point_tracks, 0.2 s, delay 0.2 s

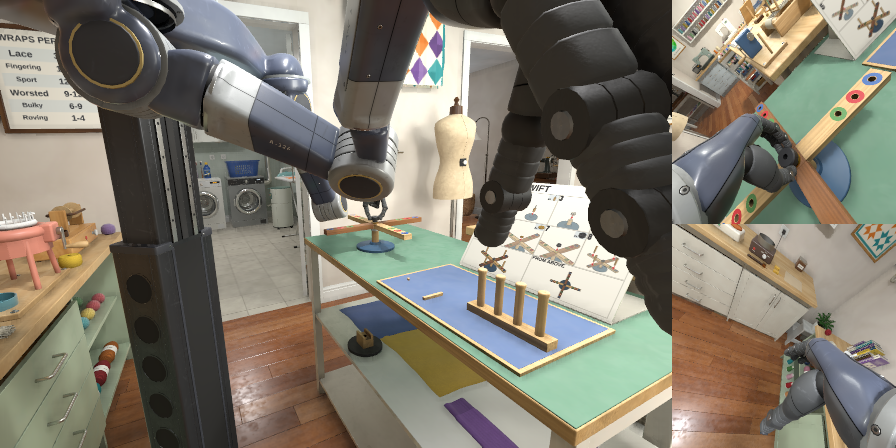R 93 13 115, 6 97 22, 15 21 -97, 96, tips 15 -12 123, 21 106 124, 4 106 125, -13 107 122, -28 104 102. L 151 -28 1236, 4 98 22, -98 8 -17, 24, tips 15 -27 124, 24 -66 125, 6 -65 125, -10 -41 57, -22 -42 51. Base. Camera 375, -4 -97 -22
0: (646.1, -151.8, 0.088)
1: (492.6, 224.6, 0.171)
2: (884.1, 361.7, 0.059)
3: (0.015, -0.012, 0.123)
4: (0.021, 0.106, 0.124)
5: (0.004, 0.106, 0.125)
6: (-0.013, 0.107, 0.122)
7: (-0.028, 0.104, 0.102)
10: (373.6, 184.7, 1.210)
11: (368.5, 216.1, 1.233)
12: (379.4, 215.3, 1.240)
13: (0.015, -0.027, 0.124)
14: (0.024, -0.066, 0.125)
15: (0.006, -0.065, 0.125)
16: (-0.010, -0.041, 0.057)
17: (-0.022, -0.042, 0.051)
base: (0.000, 0.000, 0.000)

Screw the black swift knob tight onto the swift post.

0: (649.7, -152.5, 0.088)
1: (493.8, 225.4, 0.170)
2: (890.9, 365.5, 0.058)
10: (373.7, 184.5, 1.208)
11: (370.4, 215.7, 1.236)
12: (378.0, 215.5, 1.233)
13: (0.018, -0.046, 0.118)
14: (0.022, -0.058, 0.123)
15: (0.006, -0.058, 0.122)
16: (-0.010, -0.042, 0.056)
